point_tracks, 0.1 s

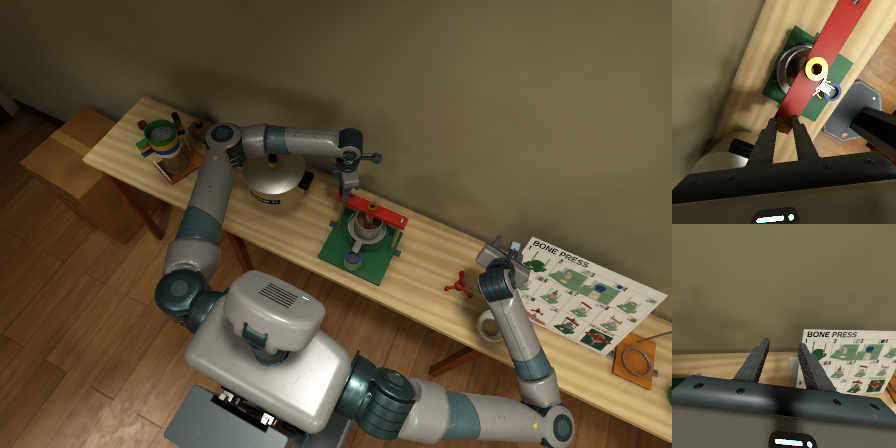R 503 63 1190, 46 -32 83, 81 54 -24, 53. L 26 -102 1354, -5 46 89, 19 88 -44, 28. Base. Camera 1411, 5 -45 -89
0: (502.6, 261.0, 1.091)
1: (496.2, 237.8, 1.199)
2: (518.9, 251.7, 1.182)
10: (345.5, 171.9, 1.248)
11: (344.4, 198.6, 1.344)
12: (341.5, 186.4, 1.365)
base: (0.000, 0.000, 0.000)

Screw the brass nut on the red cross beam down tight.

0: (502.5, 260.9, 1.091)
1: (496.1, 237.8, 1.199)
2: (518.8, 251.7, 1.182)
10: (345.5, 171.9, 1.248)
11: (343.8, 197.9, 1.345)
12: (341.9, 187.1, 1.364)
